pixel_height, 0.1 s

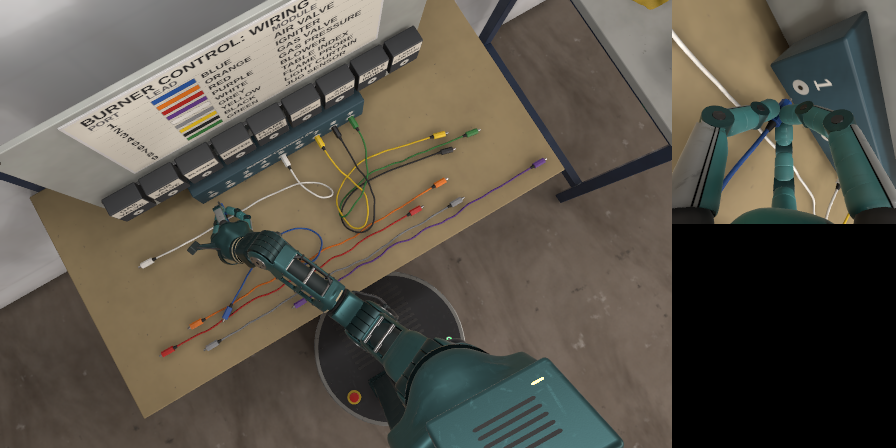R -270 1226 184, -39 63 67, 59 -39 71, 6, tips 0 -14 151, 4 2 148, -13 8 151. Base. Camera 1281, 0 99 13, 100 0 0

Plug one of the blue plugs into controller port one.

R221211054500500500494t499507496i499499499m507491495 B500500500
